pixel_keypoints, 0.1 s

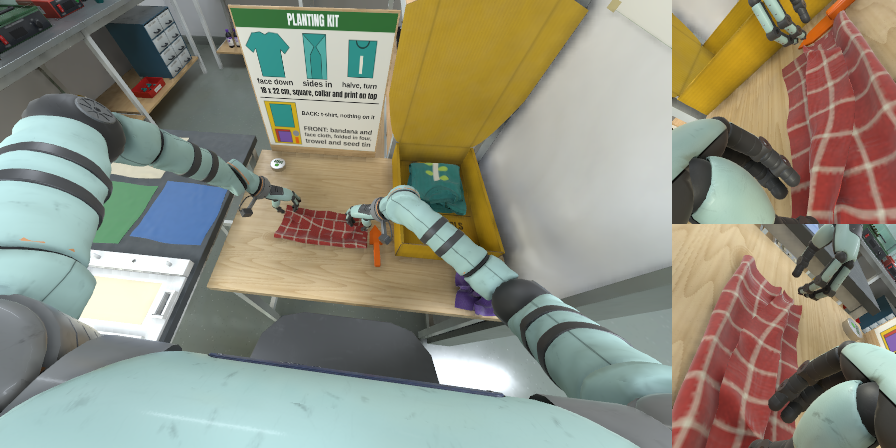R 65 5 707, 0 48 88, -86 -45 24, 24, tips 13 21 104, 17 57 105, 3 58 105. L -153 -47 740, 3 48 87, -96 26 -12, 24, tips 13 -21 104, 18 -58 105, 4 -58 105. Base. Head 7 55. Camera 1441, -1 -52 -85

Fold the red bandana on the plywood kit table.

R524469499527507497512495500t500498500i500502500m500502500 L443442500444481499461474500t500502500i500498500m500498500 B500500500
